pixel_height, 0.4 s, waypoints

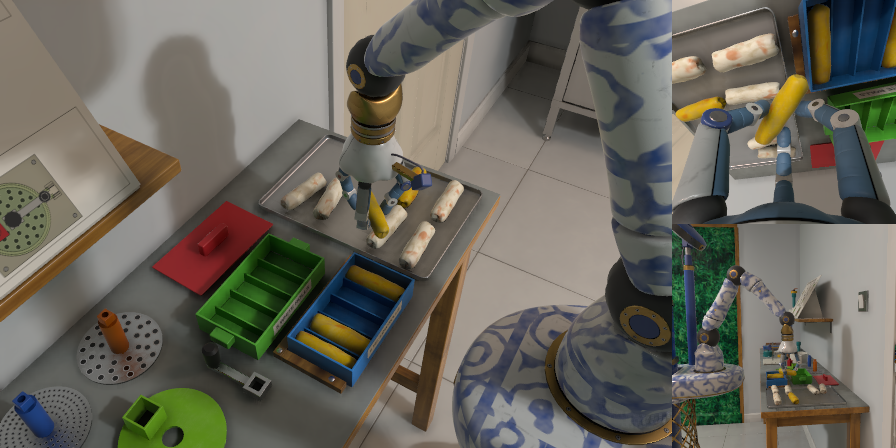R 44 657 665, -1 100 1, -96 -1 -28, 32, tips 0 -26 147, 20 11 146, -20 11 146. Base. Camera 754, -1 72 70, 100 1 0

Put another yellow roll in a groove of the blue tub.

R355261090499440500485t500504499i498497499m501498499 B500500500
